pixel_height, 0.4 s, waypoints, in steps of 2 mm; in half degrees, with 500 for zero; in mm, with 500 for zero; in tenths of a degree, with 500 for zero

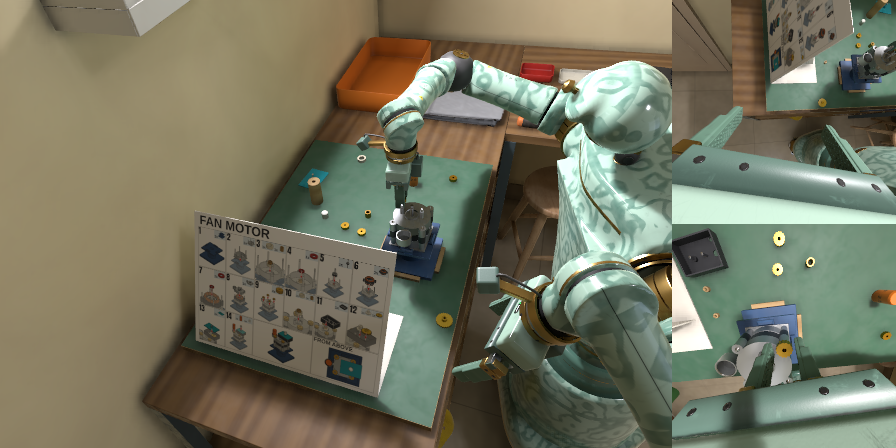R 71 735 781, 0 100 0, 25 0 97, 29. L 140 593 334, -40 86 30, 58 -1 81, 110. Base. Camera 1728, -8 72 69, 99 11 0

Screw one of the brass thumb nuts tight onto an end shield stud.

R401196497499388500500 L481338568 B500500500
